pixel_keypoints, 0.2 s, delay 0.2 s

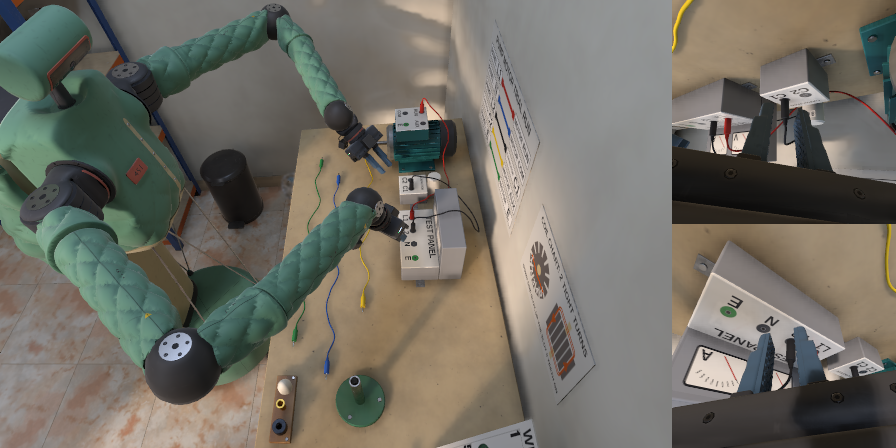R 166 28 1148, 49 33 81, -71 -39 59, 22. L 150 -177 1322, 68 70 21, 66 -71 22, 22. Base. Camera 1842, -13 -61 -78

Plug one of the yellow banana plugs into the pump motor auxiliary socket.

R543488492562535481544529483 L515341494542379518527395526 B500500500
